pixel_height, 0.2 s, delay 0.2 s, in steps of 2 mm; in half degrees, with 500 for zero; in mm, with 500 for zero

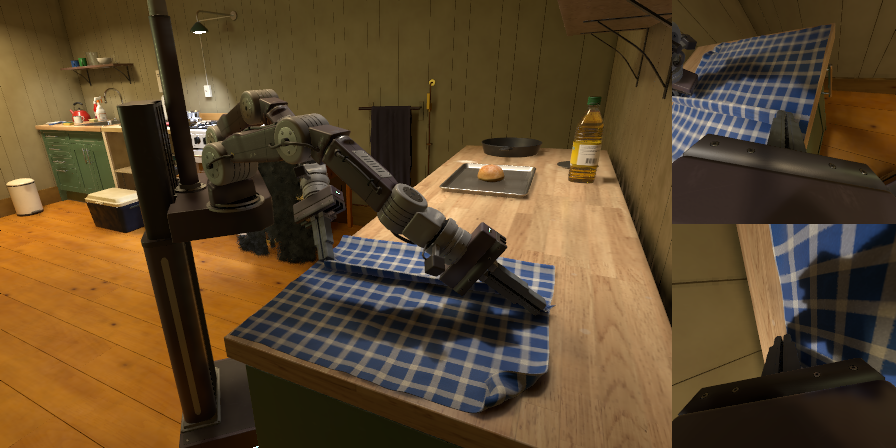R 303 363 560, 78 55 -31, -54 83 14, 3. L -39 359 768, 12 65 -75, -82 49 29, 2. Camera 1297, -2 35 94, 100 5 0

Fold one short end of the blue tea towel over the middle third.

R532300469527520489502 L325254470501512486502
